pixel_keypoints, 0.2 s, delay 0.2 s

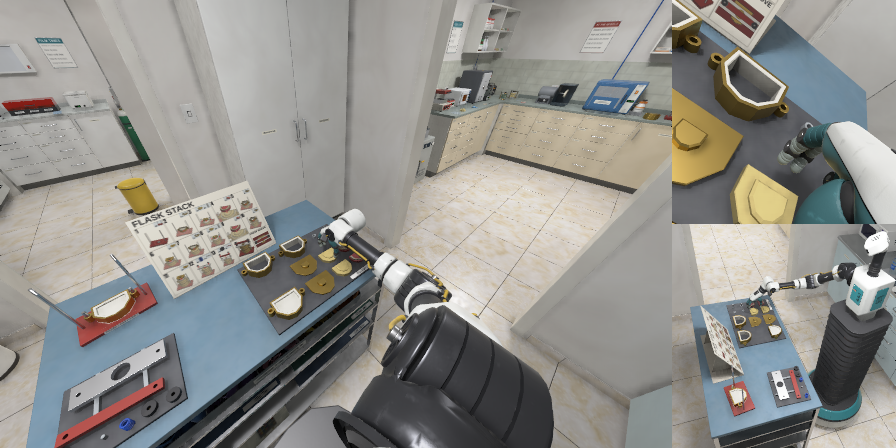R -28 102 906, -2 79 62, -64 -48 60, 70, tips 15 6 124, 24 90 125, 7 91 125, -10 40 65, -21 39 59. Base. Head -51 38. Camera 1558, 0 -79 -62

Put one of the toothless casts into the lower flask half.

R492507521500551516484530522t500498500i500499500m500499500r500500501l500500501 B500500500
